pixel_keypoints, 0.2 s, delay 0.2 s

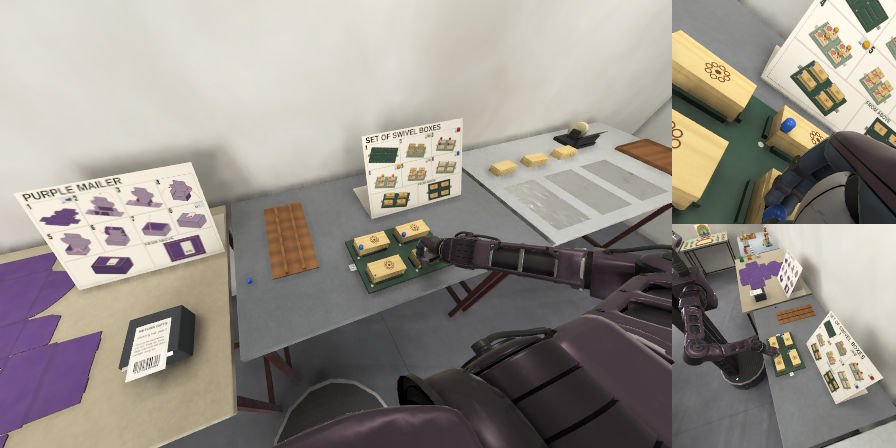R 262 105 682, 0 66 75, -9 -75 65, 8, tips 13 29 104, 20 48 105, 5 51 105, -8 33 52, -18 33 47. Base. Camera 645, 0 -66 -75

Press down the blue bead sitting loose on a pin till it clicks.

R599511496586553501584545492t501510497i499494498m500494498r499500497l500501497
